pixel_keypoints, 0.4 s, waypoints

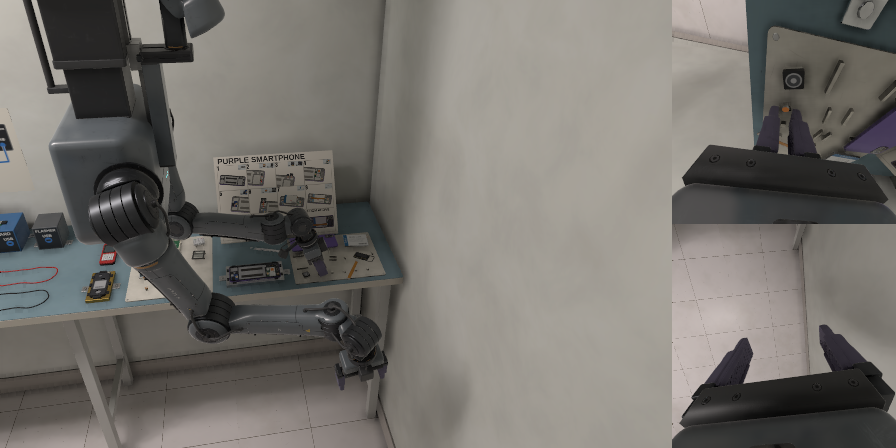R 62 383 1304, 3 65 76, 96 -23 16, 94. L -45 148 1698, 32 74 60, -20 -56 80, 17. Base. Camera 1106, 3 -82 -56

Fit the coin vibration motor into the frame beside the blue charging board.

R524694500 L472527500484562498486571502
